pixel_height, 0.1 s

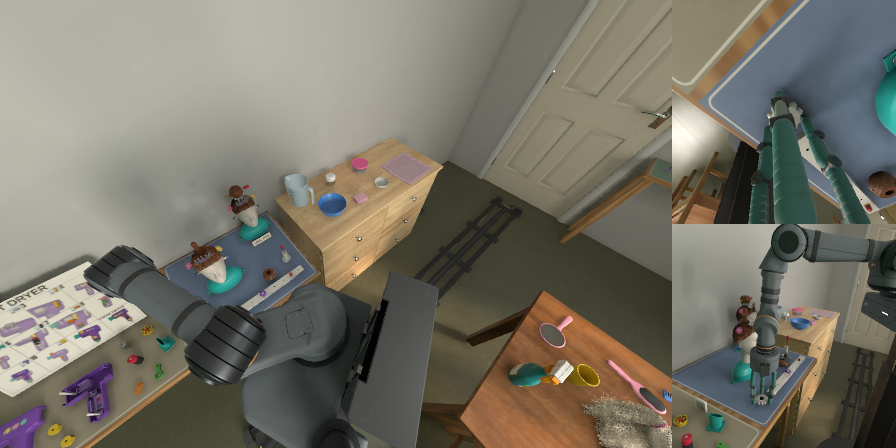R -490 964 231, 0 100 0, -67 0 74, 52. Base. Camera 980, 0 79 61, 100 0 0

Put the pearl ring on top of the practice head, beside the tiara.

R214325016500500500460
